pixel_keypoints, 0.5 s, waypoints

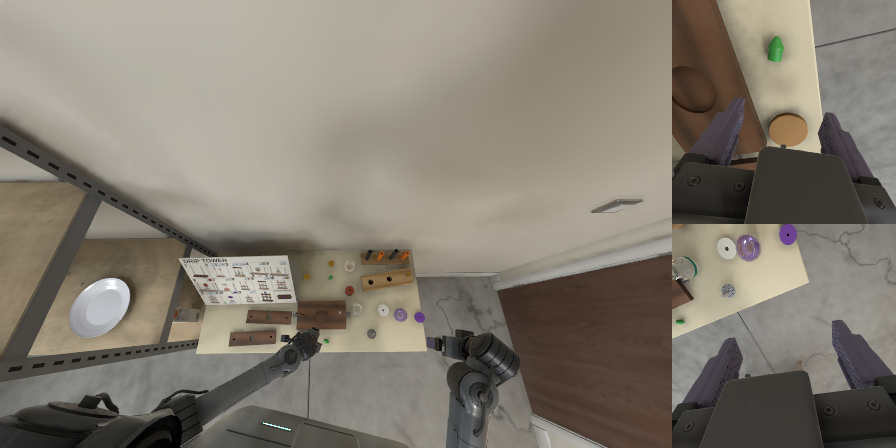R 329 361 659, 0 41 91, 98 18 -8, 94. L -100 485 924, 1 41 91, -38 84 -37, 78. Base. Head 11 66. Camera 1108, 0 -41 -91

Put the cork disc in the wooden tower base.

R632688500 L463676492469693491466653494 B500500500 E499500
